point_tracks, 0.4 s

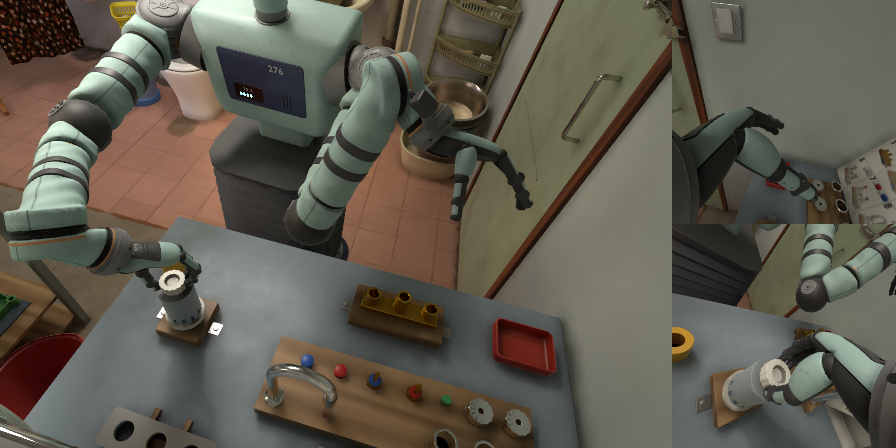R -266 92 617, -8 66 75, 92 -24 31, 33, tips 12 16 105, 18 63 105, 3 61 105. L 200 -22 490, 18 98 -4, -97 17 -19, 81, tips 13 10 103, 18 -89 104, 3 -89 105. Base. Camera 689, 9 -66 -75
0: (149.8, 232.6, 0.527)
1: (153.5, 284.4, 0.608)
2: (188.0, 275.1, 0.625)
3: (0.012, 0.016, 0.105)
4: (0.018, 0.063, 0.105)
5: (0.003, 0.061, 0.105)
10: (471.6, 116.1, 0.495)
11: (454.6, 212.8, 0.481)
12: (523.8, 200.1, 0.500)
13: (0.013, 0.010, 0.103)
14: (0.018, -0.089, 0.104)
15: (0.003, -0.089, 0.105)
base: (0.000, 0.000, 0.000)

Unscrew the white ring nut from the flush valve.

0: (149.8, 232.0, 0.527)
1: (151.2, 281.4, 0.612)
2: (189.5, 277.8, 0.622)
3: (0.012, 0.015, 0.105)
4: (0.018, 0.066, 0.105)
5: (0.003, 0.066, 0.105)
10: (471.0, 115.5, 0.495)
11: (454.1, 212.2, 0.481)
12: (523.3, 199.4, 0.500)
base: (0.000, 0.000, 0.001)
